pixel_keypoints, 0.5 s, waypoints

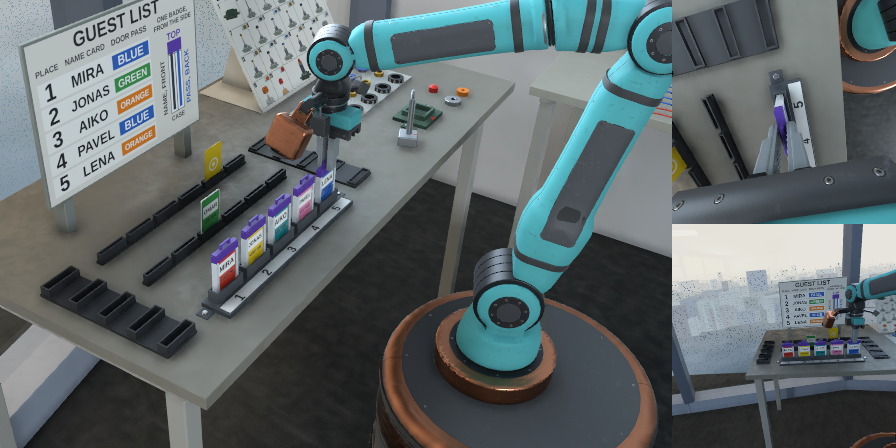R -18 -119 1544, -6 82 57, 87 32 -38, 9. Camera 1666, 6 -82 -57

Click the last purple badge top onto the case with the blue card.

R493319498472394504507413492
